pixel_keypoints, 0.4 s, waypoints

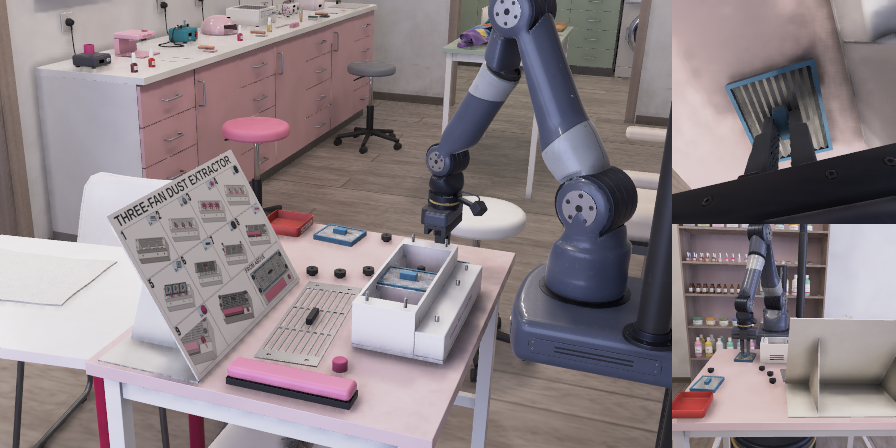R 224 75 1768, -1 94 35, -44 31 -84, 13. Base. Camera 718, 2 -94 -35

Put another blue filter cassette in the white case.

R608452493606529492602535495 B500500500
